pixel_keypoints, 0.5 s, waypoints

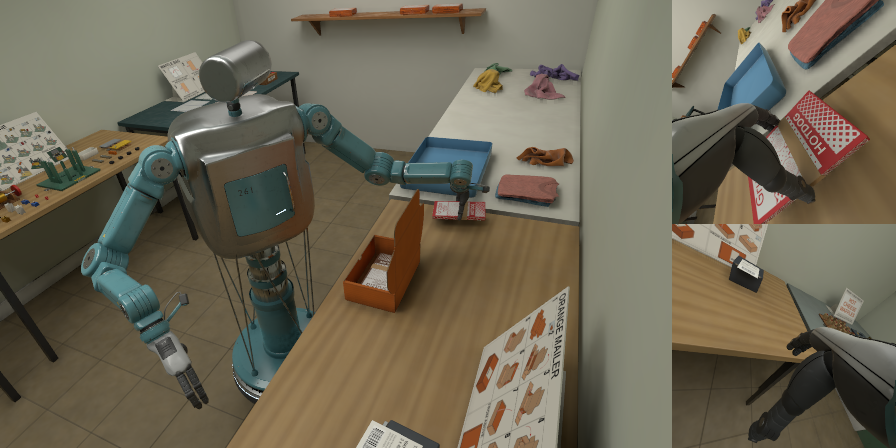R -327 366 1000, 25 79 57, 51 39 -77, 96, tips 16 -20 119, 21 113 120, 4 114 121. L 458 -53 1591, 3 85 53, -27 52 -81, 96, tips 16 7 124, 21 -110 121, 4 -110 123. Base. Camera 1686, -9 -83 -55

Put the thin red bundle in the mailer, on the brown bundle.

R335685500t499500500i500500500m500500500 L626433500621488503623467497t498475501i499525505m501510502 B495437544
